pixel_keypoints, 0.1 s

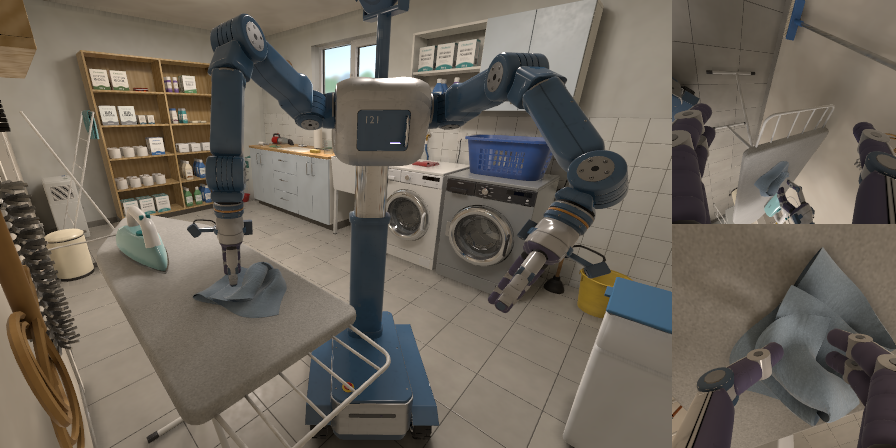R -232 120 696, -5 95 31, -34 -30 89, 41, tips 0 -9 146, 12 49 147, -12 49 146. L 267 123 493, -58 81 8, -43 -22 -87, 126, tips 0 75 145, 12 -74 147, -12 -74 147. Camera 1296, 0 -94 -34

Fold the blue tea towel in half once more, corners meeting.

R394506501397591497396570506t500500500i500500500m500500500 L712523500666613500663613500
